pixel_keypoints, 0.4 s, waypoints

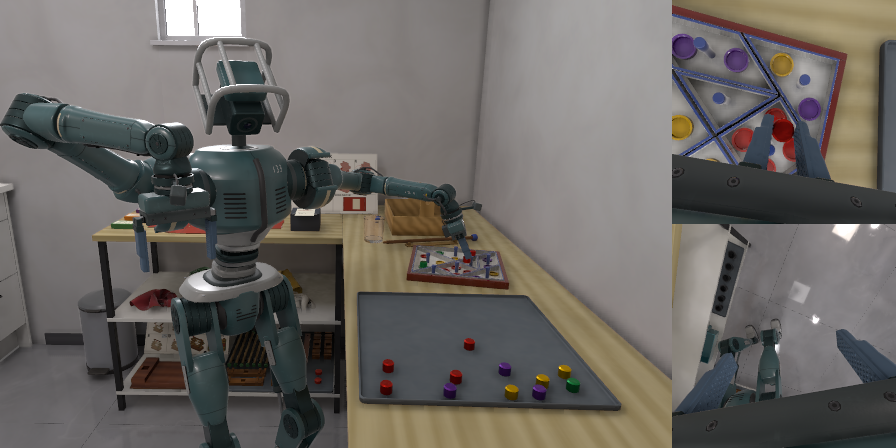R -284 61 874, -1 96 26, -81 15 -57, 110. L 427 96 1568, 40 90 15, -21 25 -94, 24. Base. Camera 583, 1 -96 -26

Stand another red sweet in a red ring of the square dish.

R338452500 L616501509629553512629547506 B500500500
